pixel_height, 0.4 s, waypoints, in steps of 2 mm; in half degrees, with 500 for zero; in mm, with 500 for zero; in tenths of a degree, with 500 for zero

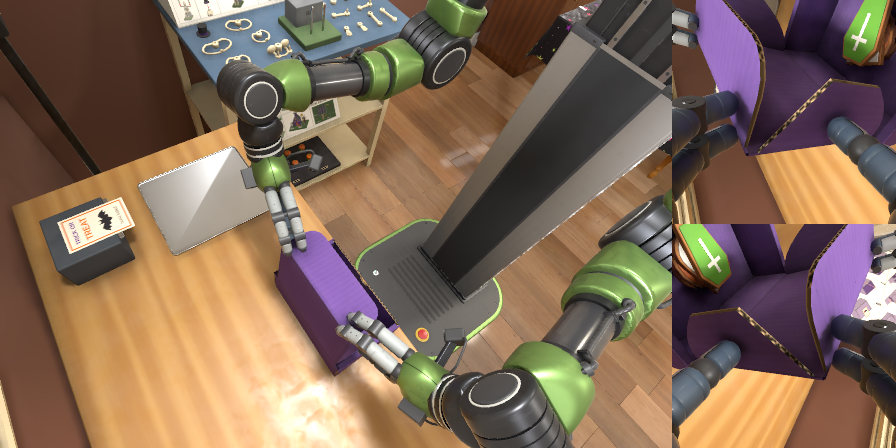R -15 529 275, 33 51 -79, 9 -85 -51, 57, tips 0 -37 146, 12 37 147, -12 38 146. L 91 528 121, -63 51 59, 44 86 -27, 56, tips 0 37 146, 12 -36 147, -12 -36 147. Base. Camera 1486, 9 86 51, 99 -11 0

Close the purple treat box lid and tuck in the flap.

R310238469470496523499t500500500i500499499m500498500 L373327470489504536499t500500500i500500500m500501500 B500500500
